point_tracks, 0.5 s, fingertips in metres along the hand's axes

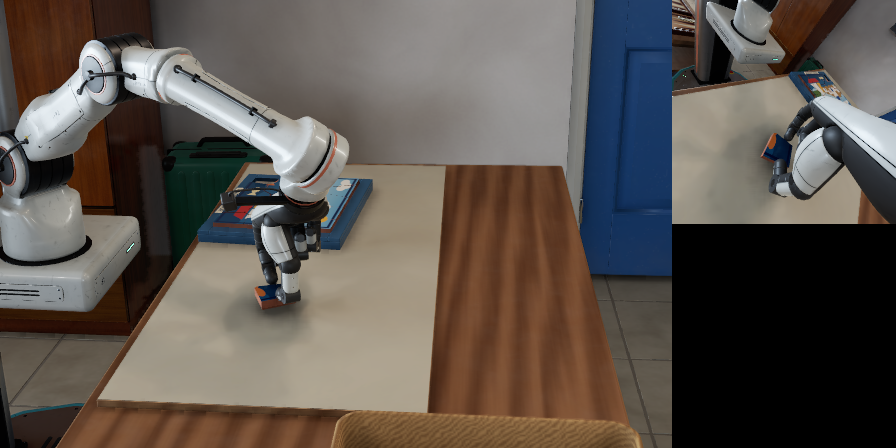R -87 105 1537, 3 93 37, -31 -34 89, 23, tips 23 35 156, 25 96 157, 9 62 91, -14 58 81, -31 59 73. Base. Camera 697, -3 -93 -37
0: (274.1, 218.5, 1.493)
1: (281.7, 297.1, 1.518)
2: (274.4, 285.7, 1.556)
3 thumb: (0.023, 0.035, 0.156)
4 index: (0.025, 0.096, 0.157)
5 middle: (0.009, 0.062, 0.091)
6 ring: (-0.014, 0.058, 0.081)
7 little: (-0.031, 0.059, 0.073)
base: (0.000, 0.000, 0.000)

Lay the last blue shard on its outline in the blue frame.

0: (270.8, 180.6, 1.545)
1: (279.6, 255.1, 1.578)
2: (268.9, 249.7, 1.599)
3 thumb: (0.025, 0.051, 0.150)
4 index: (0.027, 0.082, 0.151)
5 middle: (0.009, 0.064, 0.089)
6 ring: (-0.015, 0.060, 0.079)
7 little: (-0.030, 0.059, 0.072)
